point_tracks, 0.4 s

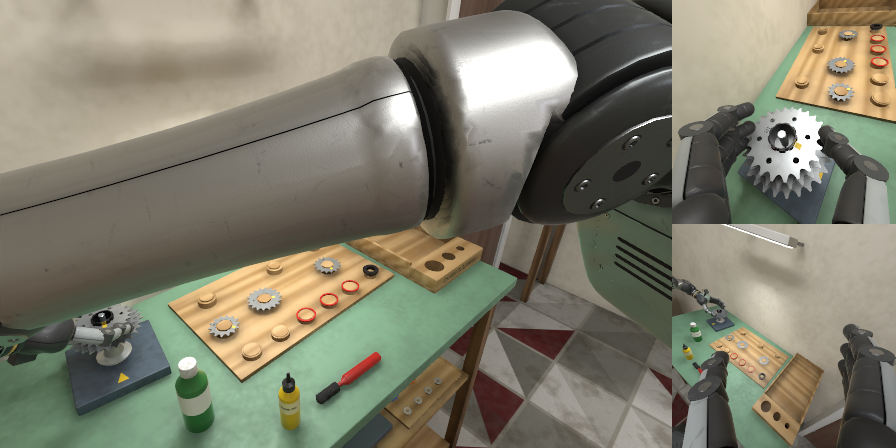R 350 -299 691, -92 9 37, 20 -72 66, 126, tips 0 -75 145, 23 74 147, 0 74 147, -23 74 147. L -402 156 673, 25 7 97, 88 40 -25, 73, tips 0 50 145, 23 -42 147, 0 -41 147, -23 -49 146. Base. Camera 603, 2 -87 -49
0: (614.7, 35.1, 0.647)
1: (539.9, 72.7, 0.643)
2: (528.3, 36.4, 0.740)
3: (0.000, -0.075, 0.145)
4: (0.023, 0.074, 0.147)
5: (0.000, 0.074, 0.147)
6: (-0.023, 0.074, 0.147)
10: (31.2, 327.2, 0.557)
11: (121.1, 326.6, 0.661)
12: (81.3, 301.6, 0.685)
13: (0.000, 0.050, 0.145)
14: (0.023, -0.042, 0.147)
15: (0.000, -0.041, 0.147)
16: (-0.023, -0.049, 0.146)
base: (0.000, 0.000, 0.000)

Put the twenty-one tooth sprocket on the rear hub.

0: (614.6, 35.2, 0.647)
1: (539.8, 72.6, 0.642)
2: (528.2, 36.3, 0.739)
10: (31.6, 329.0, 0.558)
11: (118.0, 325.5, 0.665)
12: (84.4, 304.8, 0.684)
13: (0.000, 0.045, 0.145)
16: (-0.023, -0.041, 0.146)
